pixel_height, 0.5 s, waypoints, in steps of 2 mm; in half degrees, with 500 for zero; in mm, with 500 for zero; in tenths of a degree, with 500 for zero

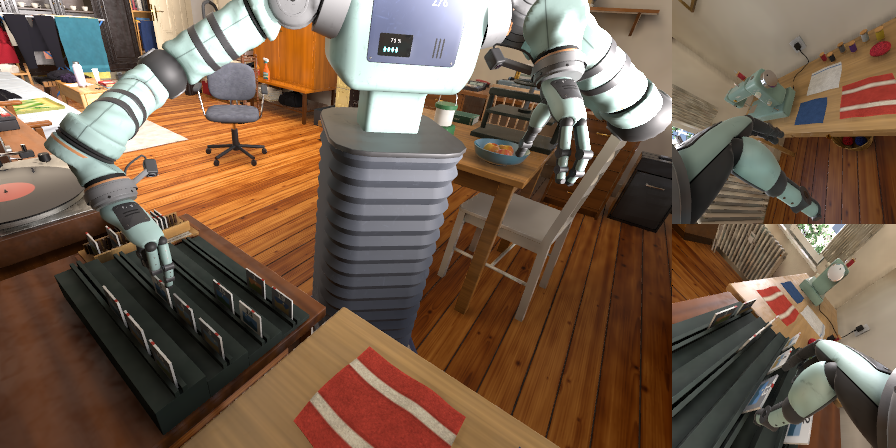R -252 353 402, 0 100 0, 77 0 -64, 40, tips 13 3 105, 13 74 105, 5 36 63. L 312 157 462, 0 100 0, -13 0 99, 81, tips 13 10 103, 18 -89 104, 3 -90 105. Base. Camera 1217, 4 52 85, 100 -7 0

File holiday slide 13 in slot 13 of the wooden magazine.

R157275427500500500493t500507500i500494500m500500500 L540162530500500500500 B500500500
